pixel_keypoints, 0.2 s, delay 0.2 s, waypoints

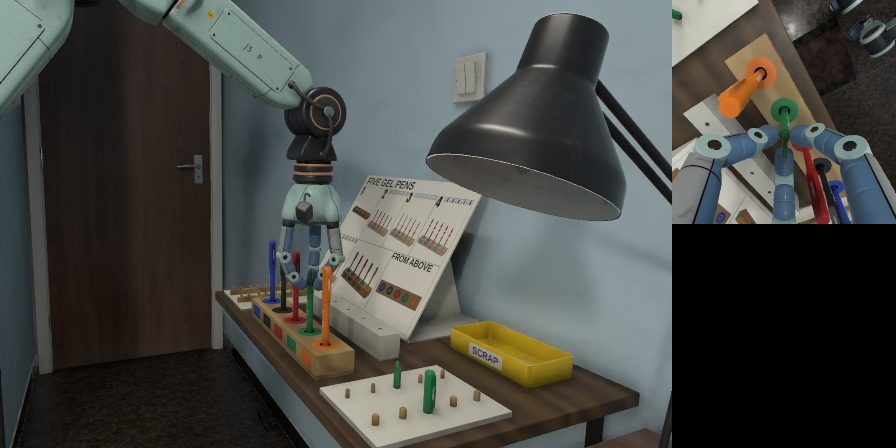R -39 86 782, -3 99 13, -82 -10 56, 13, tips 0 -15 146, 12 7 146, -12 7 146. Base. Camera 309, 2 -99 -13

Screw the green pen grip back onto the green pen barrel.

R482421482490541481470537485t500499500i501501500m498501500
